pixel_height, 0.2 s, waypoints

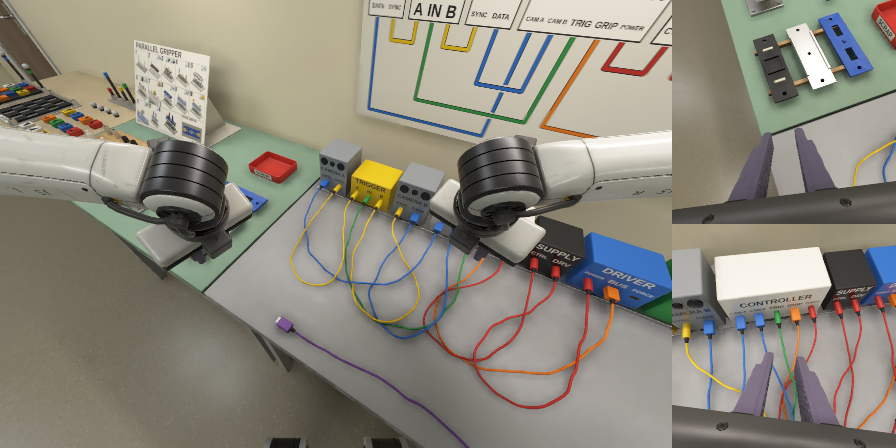R 248 371 278, 37 87 34, 66 1 -75, 30. L -231 370 271, -36 87 34, 68 0 74, 30. Base. Head 0 48. Camera 500, 0 74 67, 100 0 0

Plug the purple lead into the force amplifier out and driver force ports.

R475249130500501499500 L207250130500495500500 B500500500 E500500
